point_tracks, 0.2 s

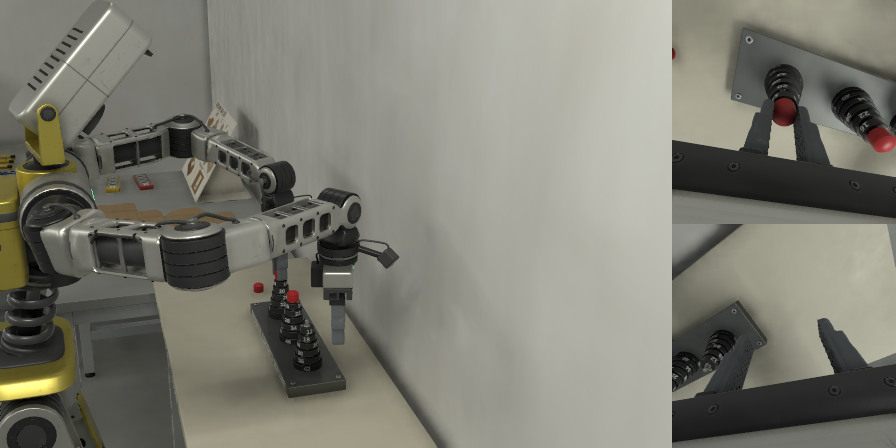R 4 172 1414, 0 94 33, -2 33 -94, 70. L -119 102 1782, 1 94 33, 36 31 -88, 23. Base. Camera 813, 0 -94 -33
0: (337.4, 259.1, 1.373)
1: (338.1, 313.6, 1.456)
2: (337.1, 337.4, 1.371)
10: (277.2, 217.4, 1.742)
11: (282.0, 274.5, 1.763)
12: (275.9, 267.3, 1.800)
base: (0.000, 0.000, 0.000)

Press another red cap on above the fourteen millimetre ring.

0: (338.4, 259.6, 1.374)
1: (338.8, 314.1, 1.456)
2: (337.9, 337.9, 1.372)
10: (277.5, 218.8, 1.743)
11: (281.3, 274.9, 1.768)
12: (276.6, 269.4, 1.797)
